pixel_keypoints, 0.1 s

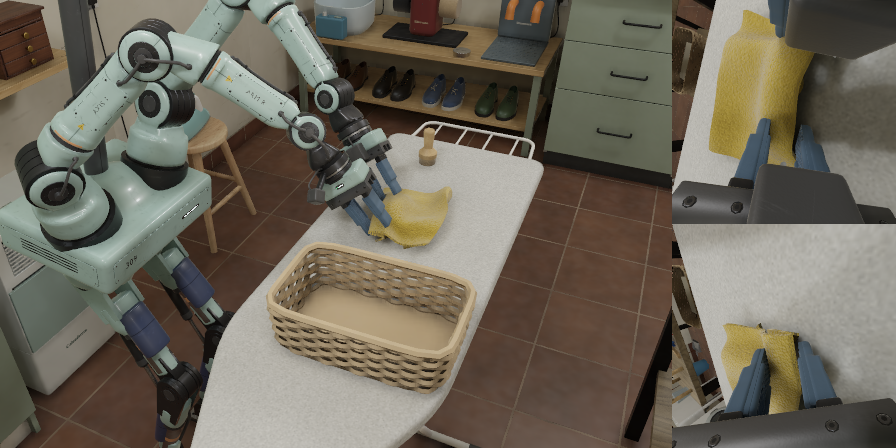R 78 -2 1247, 59 75 29, -75 39 52, 30. L 105 -65 1331, 49 87 4, -75 40 52, 29. Camera 1632, -2 -82 -58

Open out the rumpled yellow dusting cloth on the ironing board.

R501429504546493506529506501 L519378503540460501555448505
